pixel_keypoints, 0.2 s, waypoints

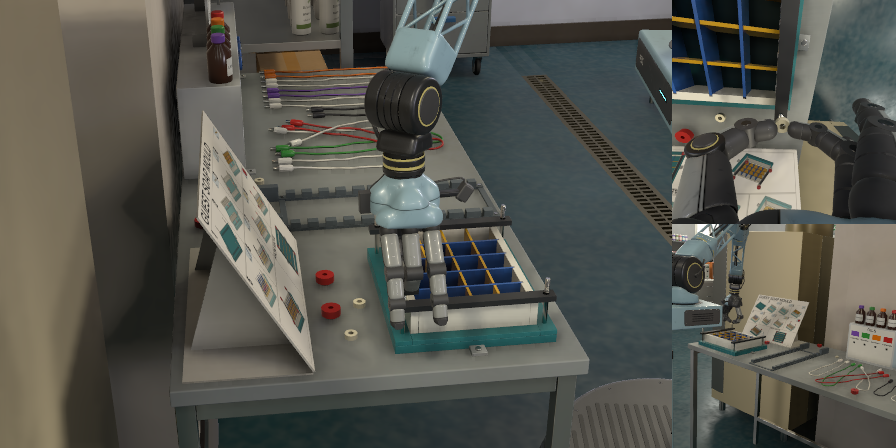R 101 89 1500, 3 92 38, 15 37 -92, 12, tips 0 -20 158, 30 98 175, 0 15 161, -30 95 176. Base. Camera 1736, -2 -90 -44

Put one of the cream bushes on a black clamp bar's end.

R565477500564585497567593504t500507497i500500500m500490495r500500500 B500500500
